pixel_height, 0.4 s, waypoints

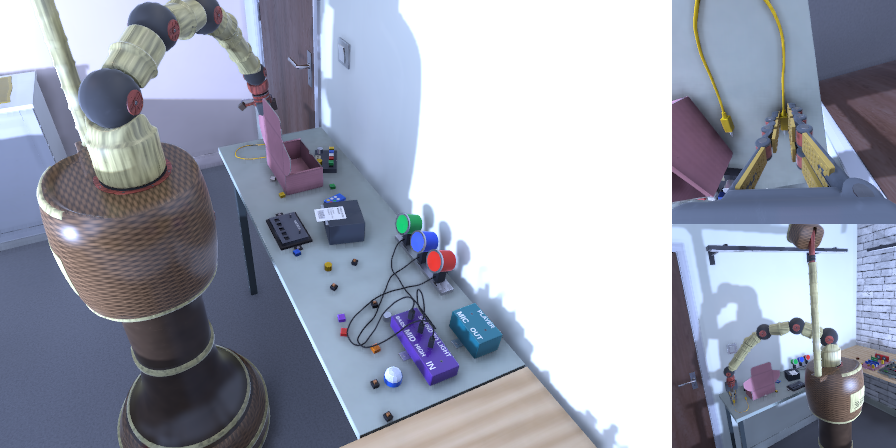R -238 969 1708, 17 98 3, -18 0 98, 11. Base. Camera 992, 1 63 77, 100 -1 0

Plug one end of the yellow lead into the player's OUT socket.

R275102177499500500489 B500500500
